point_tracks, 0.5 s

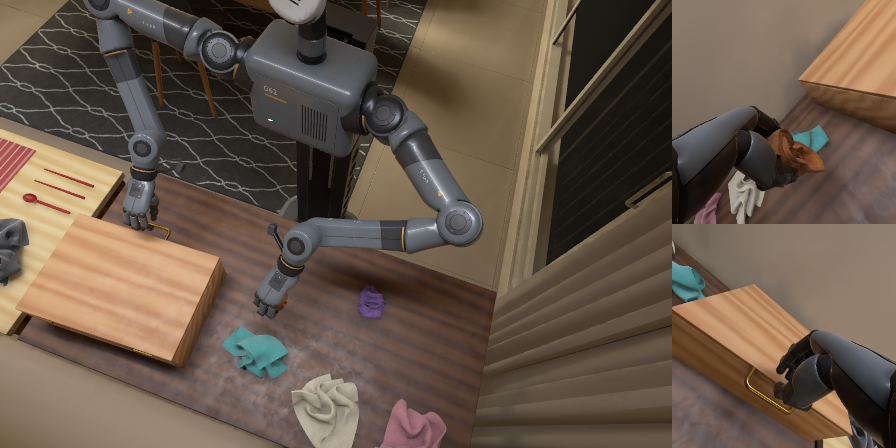R -521 -9 1179, -11 54 84, -28 79 -55, 11, tips 18 36 121, 25 63 124, 6 64 124, -14 66 121. L -168 192 1088, -9 46 88, 58 -70 42, 29, tips 17 -24 124, 26 -69 125, 6 -70 124, -14 -67 121. Base. Camera 2074, 8 -45 -89
0: (138.0, 194.3, 1.079)
1: (152.8, 215.3, 1.188)
2: (147.1, 224.0, 1.171)
3: (0.018, 0.036, 0.121)
4: (0.025, 0.063, 0.124)
5: (0.006, 0.064, 0.124)
6: (-0.014, 0.066, 0.121)
10: (267.9, 281.0, 0.982)
11: (276.2, 289.5, 1.099)
12: (264.1, 304.0, 1.078)
13: (0.017, -0.024, 0.124)
14: (0.026, -0.069, 0.125)
15: (0.006, -0.070, 0.124)
16: (-0.014, -0.067, 0.121)
base: (0.000, 0.000, 0.000)

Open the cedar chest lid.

0: (145.0, 197.2, 1.115)
1: (159.3, 216.9, 1.225)
2: (151.7, 228.1, 1.201)
3: (0.017, 0.028, 0.124)
4: (0.025, 0.066, 0.125)
5: (0.006, 0.067, 0.125)
6: (-0.014, 0.067, 0.121)
10: (267.8, 281.1, 0.982)
11: (275.9, 290.0, 1.098)
12: (264.4, 303.7, 1.078)
13: (0.017, -0.025, 0.124)
14: (0.025, -0.068, 0.125)
15: (0.006, -0.068, 0.124)
16: (-0.014, -0.068, 0.121)
